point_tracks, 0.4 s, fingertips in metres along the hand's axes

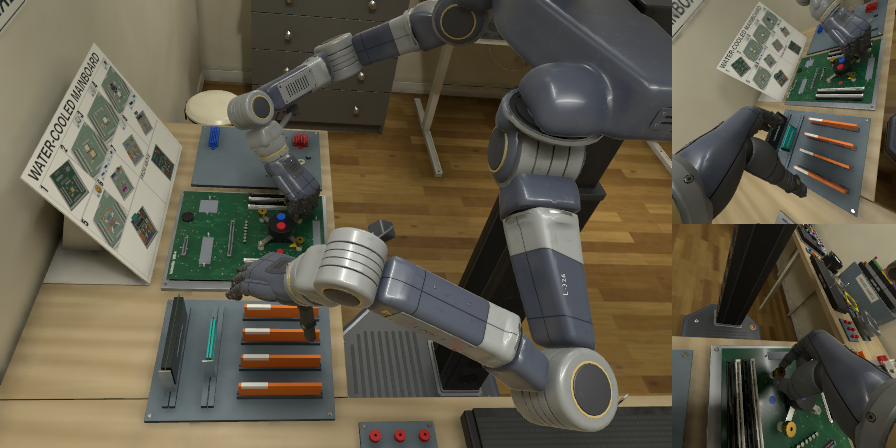R -77 -28 1103, -10 69 72, 84 44 -30, 4, tips 15 34 124, 15 61 125, 6 45 63, -10 43 56, -22 42 51. L -80 122 755, -10 69 72, 75 53 -40, 96, tips 15 12 123, 21 -106 124, 4 -106 125, -13 -107 122, -28 -104 102. Base. Camera 825, 10 -69 -72
0: (301.6, 165.9, 1.017)
1: (293.8, 207.1, 1.107)
2: (303.1, 212.1, 1.100)
3 thumb: (0.015, 0.034, 0.124)
4 index: (0.015, 0.061, 0.125)
5 middle: (0.006, 0.045, 0.063)
6 ring: (-0.010, 0.043, 0.056)
7 little: (-0.022, 0.042, 0.051)
10: (281.9, 253.4, 0.669)
11: (308.5, 332.1, 0.732)
12: (251.9, 284.2, 0.778)
13 thumb: (0.015, 0.012, 0.123)
14 index: (0.021, -0.106, 0.124)
15 middle: (0.004, -0.106, 0.125)
16 ring: (-0.013, -0.107, 0.122)
17 little: (-0.028, -0.104, 0.102)
base: (0.000, 0.000, 0.000)

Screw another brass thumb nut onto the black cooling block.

0: (301.5, 166.3, 1.018)
1: (295.7, 207.2, 1.109)
2: (301.4, 212.8, 1.099)
3 thumb: (0.016, 0.048, 0.120)
4 index: (0.018, 0.047, 0.120)
6 ring: (-0.011, 0.043, 0.055)
7 little: (-0.022, 0.041, 0.051)
10: (281.8, 253.5, 0.669)
11: (308.5, 332.2, 0.732)
12: (251.8, 284.3, 0.778)
